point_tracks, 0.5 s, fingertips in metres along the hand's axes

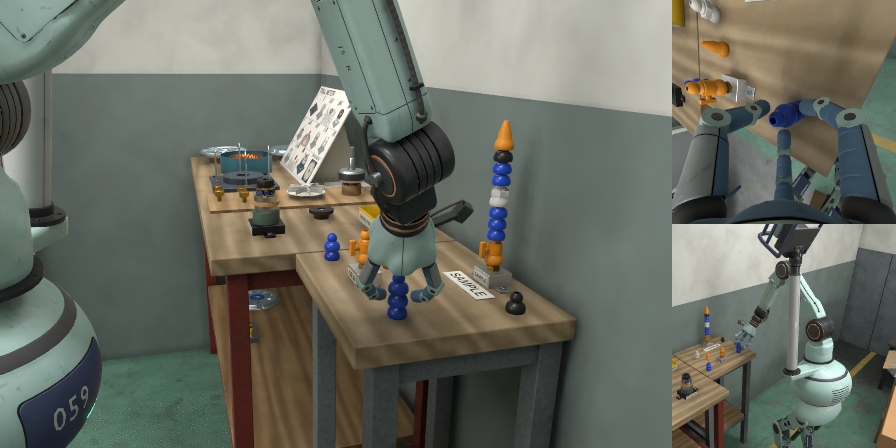R 89 85 815, 4 61 79, -8 79 -61, 40, tips 0 -27 147, 25 14 147, -24 14 146. Base. Camera 1162, 1 -96 -28
0: (401.9, 232.7, 0.720)
1: (397.9, 265.3, 0.833)
2: (397.3, 301.2, 0.797)
3 thumb: (0.000, -0.027, 0.147)
4 index: (0.025, 0.014, 0.147)
5 middle: (-0.024, 0.014, 0.146)
base: (0.000, 0.000, 0.000)

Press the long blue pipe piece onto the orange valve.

0: (401.3, 235.9, 0.722)
1: (397.5, 276.1, 0.827)
2: (397.1, 295.4, 0.807)
3 thumb: (0.000, -0.017, 0.147)
4 index: (0.017, 0.010, 0.147)
5 middle: (-0.017, 0.009, 0.147)
